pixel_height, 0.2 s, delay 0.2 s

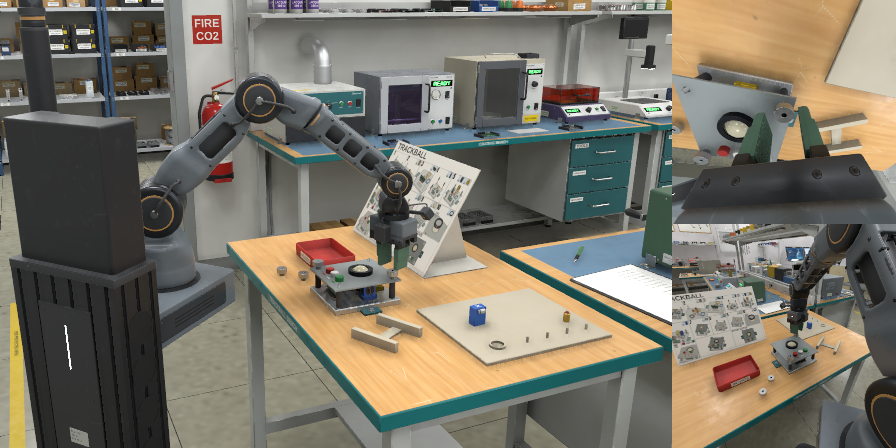R 127 562 1507, 0 100 0, 72 0 -69, 35. Base. Camera 666, 0 30 95, 100 0 0

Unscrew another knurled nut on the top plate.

R392266089500500500480 B500500500
